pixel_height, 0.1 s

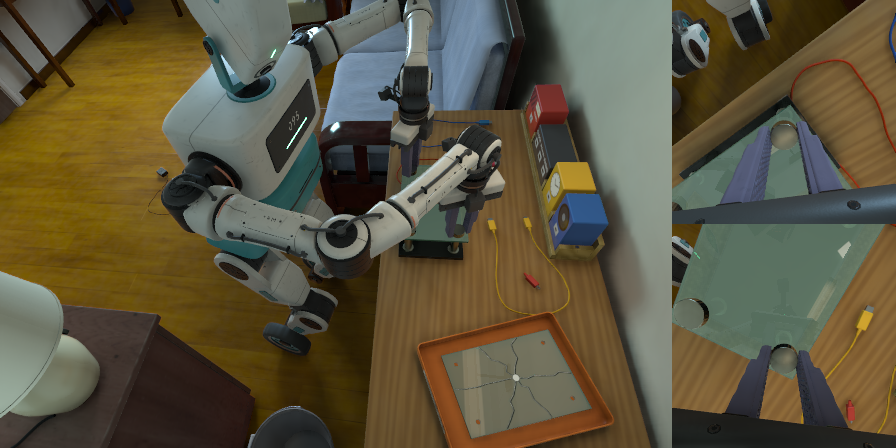R 194 753 497, 0 100 -1, 98 0 20, 31. L 107 752 703, 0 100 0, 58 0 81, 31. Base. Camera 861, -10 81 58, 99 12 0

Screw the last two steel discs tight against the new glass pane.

R457228108500554500470 L410166108500554500470 B500500500
